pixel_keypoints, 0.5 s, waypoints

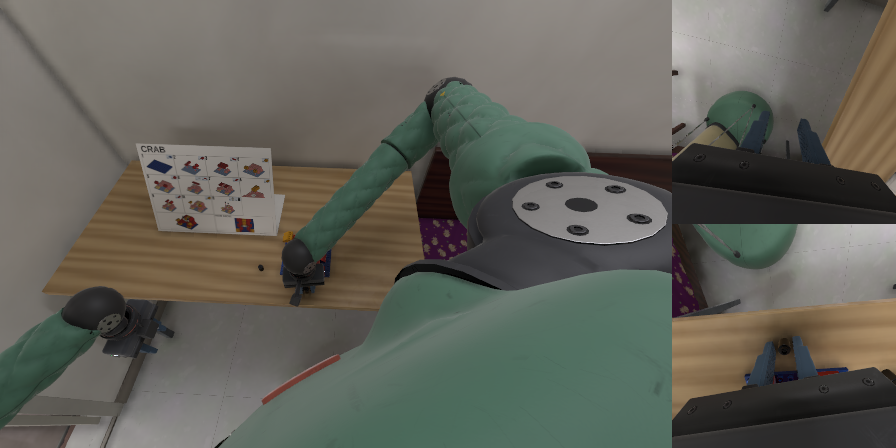R -89 199 856, 0 58 82, -100 7 -5, 25. L -439 279 681, 0 58 82, 6 -82 58, 40. Head -39 54. Camera 1552, 0 -58 -82

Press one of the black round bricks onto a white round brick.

R466570501473595500467595502 L290648501 E500500
